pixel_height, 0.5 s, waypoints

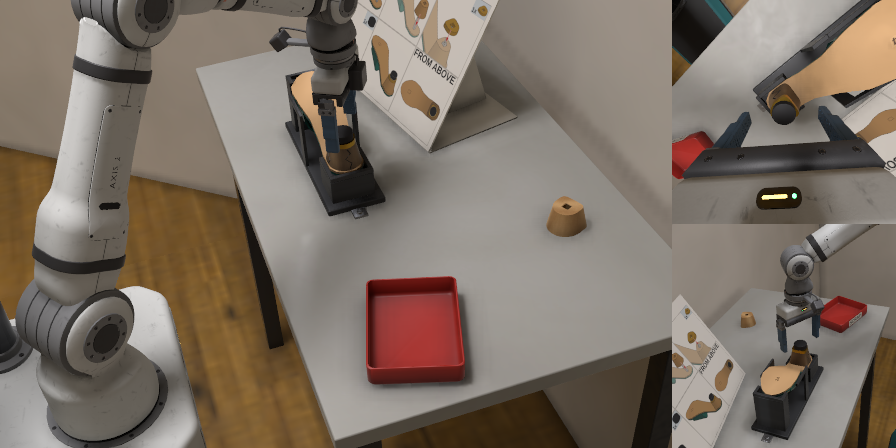R -63 823 1209, 0 100 0, 26 0 97, 98. Camera 957, -6 65 76, 100 9 0

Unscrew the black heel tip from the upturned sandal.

R341129126500500500449
